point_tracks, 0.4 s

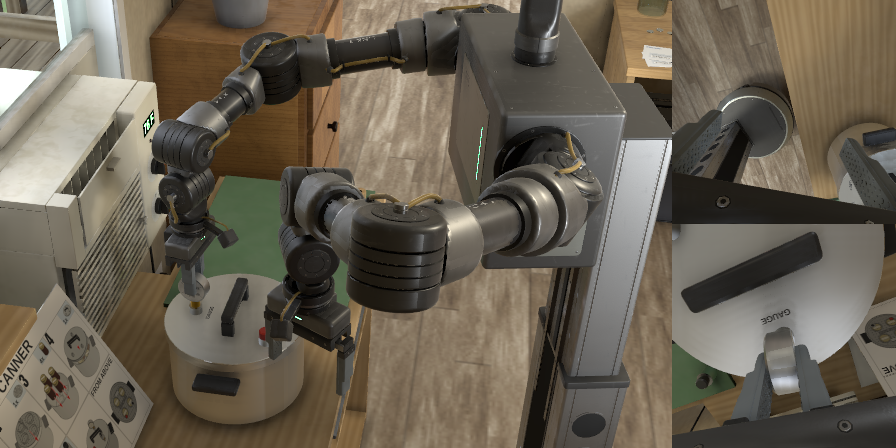R -257 108 1810, -2 83 56, -32 53 -79, 21. L -39 202 1412, -2 82 57, -80 -35 48, 110. Base. Camera 1334, 2 -83 -56
0: (189.1, 227.9, 1.742)
1: (197.9, 275.9, 1.826)
2: (188.1, 289.1, 1.794)
10: (307.5, 299.5, 1.345)
11: (271.9, 347.2, 1.444)
12: (344.7, 385.5, 1.381)
base: (0.000, 0.000, 0.000)

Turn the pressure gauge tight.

0: (189.2, 228.1, 1.742)
1: (203.1, 269.2, 1.843)
2: (182.9, 296.5, 1.776)
10: (307.4, 299.5, 1.345)
11: (271.8, 347.1, 1.444)
12: (344.6, 385.4, 1.381)
